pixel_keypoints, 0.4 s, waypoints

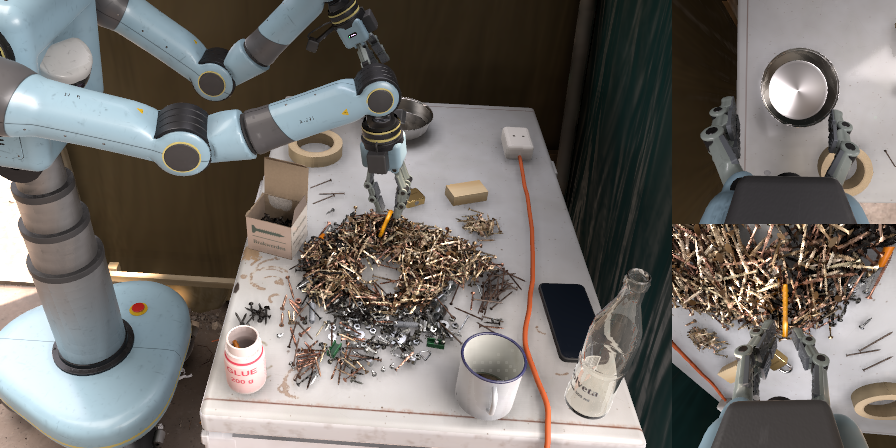R 95 -31 1171, 13 78 62, -94 -9 32, 22. L 95 -315 1409, 49 70 52, -7 63 -78, 104. Camera 743, 2 -78 -63

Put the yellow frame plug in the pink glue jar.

R548404515564490513541487513 L516208500
